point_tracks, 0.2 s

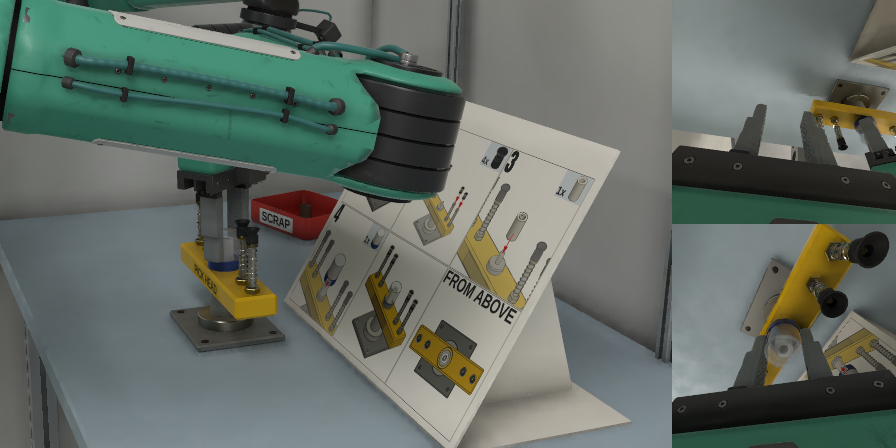R -123 24 1244, -1 96 27, 48 -23 84, 35. L -114 -113 1401, -21 96 19, 38 26 -89, 38. Base. Camera 460, 2 -96 -27
0: (223.2, 138.3, 1.212)
1: (210.3, 250.7, 1.221)
2: (238.5, 238.6, 1.267)
10: (263.3, 37.6, 1.379)
11: (251.2, 137.0, 1.376)
12: (236.8, 128.3, 1.427)
base: (0.000, 0.000, 0.000)

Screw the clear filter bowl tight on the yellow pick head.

0: (223.2, 138.0, 1.213)
1: (205.3, 252.1, 1.215)
2: (243.0, 236.8, 1.274)
10: (263.3, 37.7, 1.379)
11: (251.2, 137.0, 1.376)
12: (236.8, 128.4, 1.427)
